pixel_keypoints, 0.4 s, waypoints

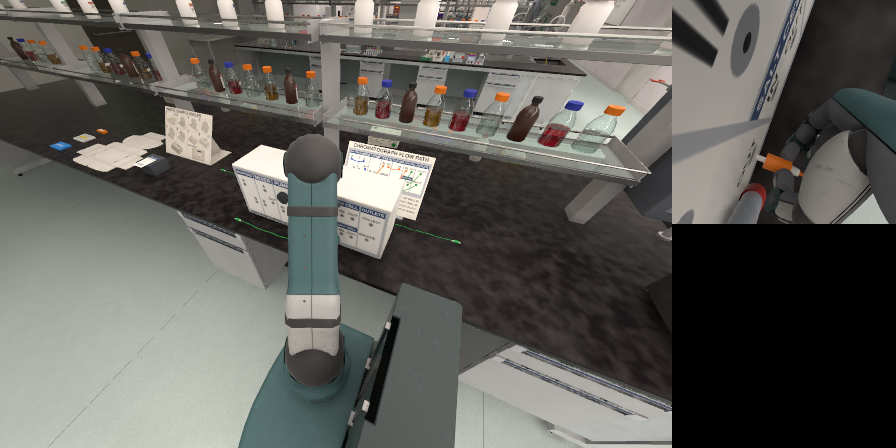R -46 47 951, -41 -5 91, 55 79 29, 0, tips 15 36 106, 18 58 107, 6 46 62. Base. Head -66 46. Camera 1595, 0 -70 -72

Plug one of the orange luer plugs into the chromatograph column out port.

R500519504488512505490516502t502508496i501492496m500500500 B500500500 E501500
